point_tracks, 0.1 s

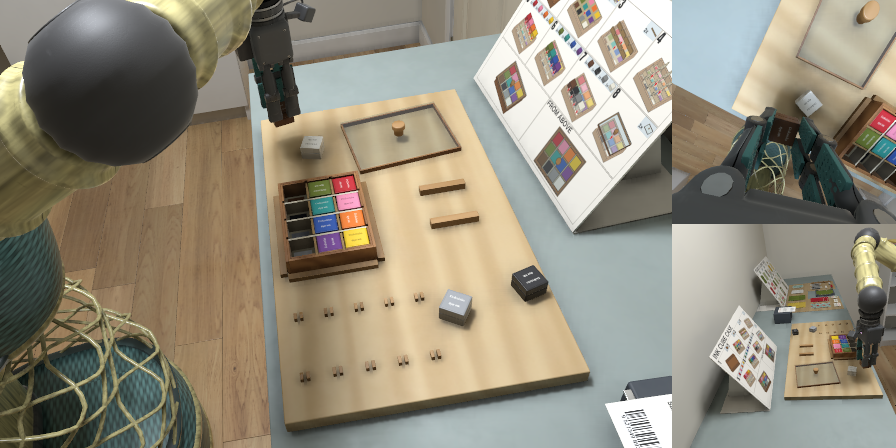R -91 -197 1016, 10 70 71, 35 65 -68, 32. Camera 691, -10 -70 -71
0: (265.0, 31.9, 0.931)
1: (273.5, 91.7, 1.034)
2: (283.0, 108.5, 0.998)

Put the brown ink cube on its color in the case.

0: (267.3, 43.2, 0.893)
1: (279.1, 109.6, 0.985)
2: (282.2, 116.6, 0.971)
